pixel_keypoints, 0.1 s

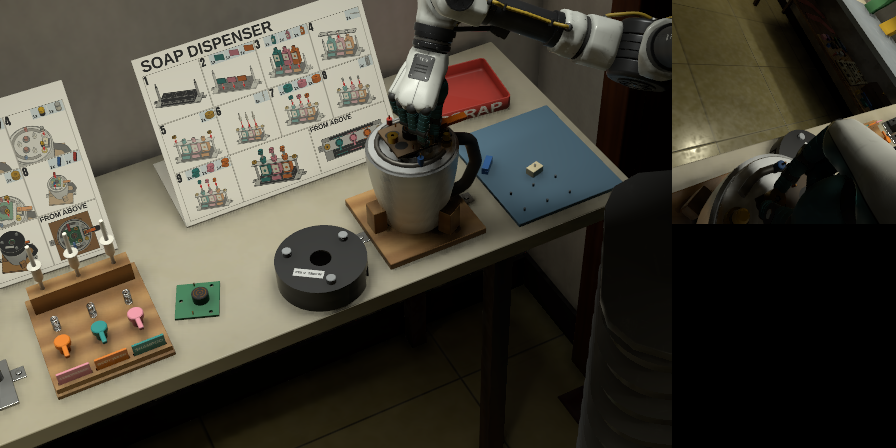R 145 -140 1772, 8 70 71, -44 66 -61, 2, tips 20 34 124, 16 59 125, 7 45 63, -10 43 56, -22 42 51. Base. Camera 2150, -7 -71 -70

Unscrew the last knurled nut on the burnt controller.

R588277500592362499588373501t497533484i507469483m500500500r500500500l500500500 B500500500
